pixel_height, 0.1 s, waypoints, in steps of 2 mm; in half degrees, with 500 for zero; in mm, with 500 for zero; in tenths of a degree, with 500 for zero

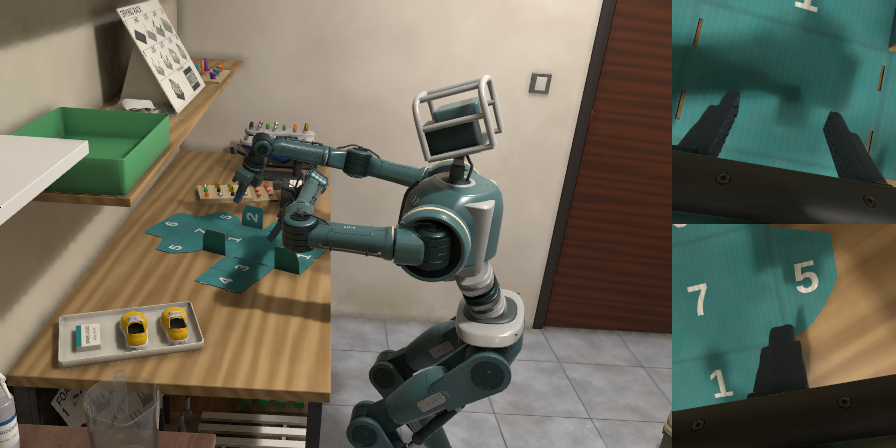R -262 740 1956, -36 92 13, 37 1 93, 0. L -117 768 1772, -49 85 19, 37 0 93, 75. Base. Camera 1630, 3 38 92, 100 -7 0

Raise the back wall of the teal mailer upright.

R235207429498500494501 L289240414501500503530 B500500500
